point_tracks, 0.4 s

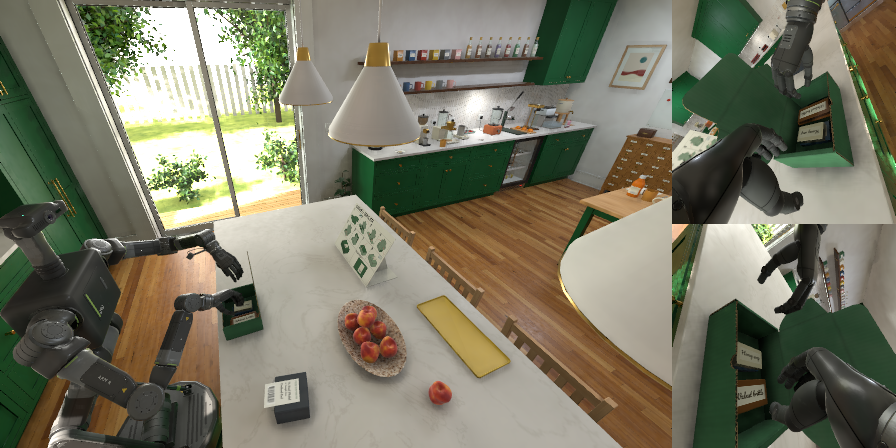R -434 362 1200, 47 72 51, 26 -67 70, 28, tips 15 25 124, 21 68 125, 4 68 126, -12 68 121, -28 71 109. L -506 255 1353, 22 82 52, -77 -18 62, 63, tips 15 -8 124, 21 -86 125, 4 -85 126, -12 -86 122, -27 -89 109. Base. Camera 1042, -1 -85 -53
0: (214.5, 290.7, 1.139)
1: (231.0, 312.3, 1.183)
2: (236.6, 302.6, 1.217)
3: (0.015, 0.025, 0.124)
4: (0.021, 0.068, 0.125)
5: (0.004, 0.068, 0.126)
6: (-0.012, 0.068, 0.121)
7: (-0.028, 0.071, 0.109)
10: (219.5, 256.8, 1.291)
11: (225.8, 273.2, 1.379)
12: (235.0, 278.3, 1.328)
13: (0.015, -0.008, 0.124)
14: (0.021, -0.086, 0.125)
15: (0.004, -0.085, 0.126)
16: (-0.012, -0.086, 0.122)
17: (-0.027, -0.089, 0.109)
base: (0.000, 0.000, 0.000)

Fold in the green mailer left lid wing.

0: (212.6, 285.5, 1.155)
1: (224.4, 308.3, 1.202)
2: (232.7, 299.8, 1.230)
5: (0.004, 0.067, 0.126)
10: (221.9, 250.4, 1.320)
11: (222.2, 270.9, 1.383)
12: (234.5, 273.6, 1.346)
13: (0.015, -0.007, 0.124)
15: (0.004, -0.085, 0.125)
